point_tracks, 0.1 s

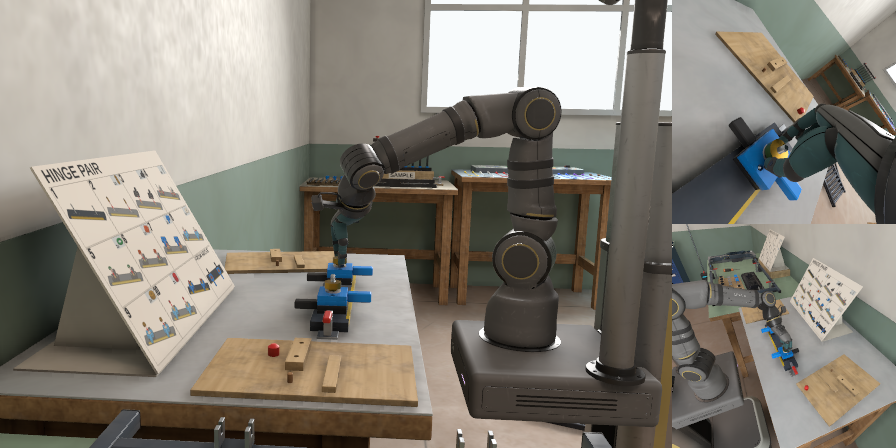R 8 67 1201, -2 98 17, -19 -17 97, 12, tips 14 22 104, 13 56 105, 6 38 52. Base. Camera 327, 2 -99 -17
0: (340.6, 196.5, 1.180)
1: (340.7, 259.5, 1.186)
2: (337.5, 255.7, 1.216)
3: (0.014, 0.022, 0.104)
4: (0.013, 0.056, 0.105)
5: (0.006, 0.038, 0.052)
base: (0.000, 0.000, 0.000)

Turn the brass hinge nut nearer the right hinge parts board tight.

0: (340.8, 196.6, 1.180)
1: (339.1, 258.9, 1.191)
2: (339.5, 256.5, 1.210)
3: (0.016, 0.040, 0.098)
4: (0.016, 0.037, 0.099)
base: (0.000, 0.000, 0.001)
